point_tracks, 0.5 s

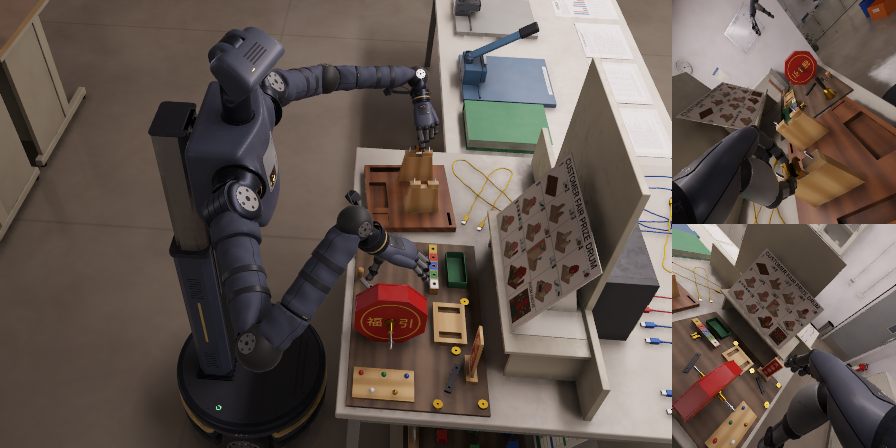R 133 109 1454, -2 69 73, 98 -13 14, 96, tips 15 -12 123, 21 106 124, 4 106 125, -13 107 122, -28 104 102. L 282 -257 2131, 12 83 54, -8 -54 84, 9, tips 15 -30 124, 16 -64 125, 7 -45 63, -10 -43 55, -22 -42 51. Base. Camera 1535, 2 -69 -73
0: (399.6, 235.5, 1.367)
1: (369.4, 275.3, 1.445)
2: (419.7, 268.2, 1.462)
3: (0.015, -0.012, 0.123)
4: (0.021, 0.106, 0.124)
5: (0.004, 0.106, 0.125)
6: (-0.013, 0.107, 0.122)
7: (-0.028, 0.104, 0.102)
10: (419.2, 110.7, 2.066)
11: (420.3, 142.6, 2.144)
12: (422.0, 146.5, 2.119)
13: (0.015, -0.030, 0.124)
14: (0.016, -0.064, 0.125)
15: (0.007, -0.045, 0.063)
16: (-0.010, -0.043, 0.055)
17: (-0.022, -0.042, 0.051)
base: (0.000, 0.000, 0.000)

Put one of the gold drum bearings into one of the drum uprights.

0: (399.5, 235.6, 1.367)
1: (369.3, 275.4, 1.445)
2: (419.6, 268.2, 1.462)
10: (419.2, 111.9, 2.063)
11: (420.6, 144.5, 2.136)
12: (421.8, 147.1, 2.120)
13: (0.017, -0.043, 0.120)
14: (0.017, -0.051, 0.121)
16: (-0.011, -0.044, 0.055)
